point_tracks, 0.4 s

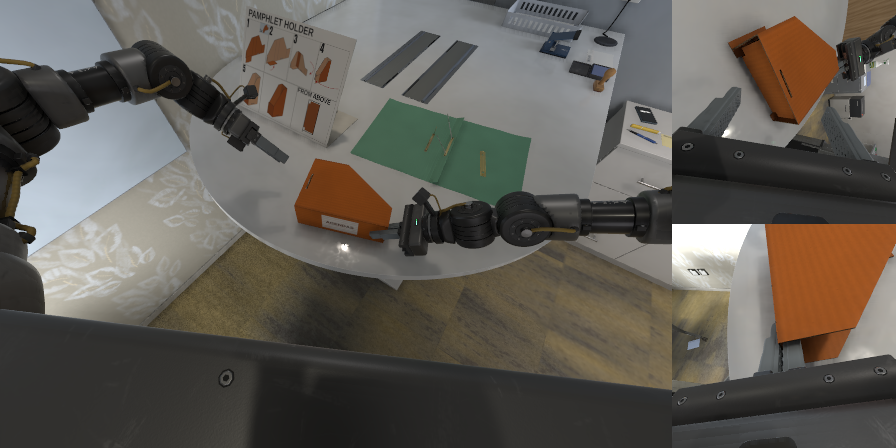R 97 21 615, -82 10 57, 27 -81 52, 2. L -137 -164 622, 76 52 40, 31 25 -92, 95. Base. Head 6 57. Camera 1619, 0 -54 -84
0: (425.4, 227.3, 0.546)
1: (374.0, 235.4, 0.609)
2: (375.7, 228.0, 0.620)
10: (234.2, 122.9, 0.574)
11: (281.8, 156.2, 0.569)
12: (276.7, 155.7, 0.674)
base: (0.000, 0.000, 0.000)
head: (0.108, 0.998)

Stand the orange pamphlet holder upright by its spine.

0: (427.0, 224.3, 0.538)
1: (375.6, 233.8, 0.603)
2: (377.1, 226.9, 0.614)
10: (234.1, 123.0, 0.574)
11: (281.7, 156.2, 0.569)
12: (276.6, 155.8, 0.675)
head: (0.111, 0.997)
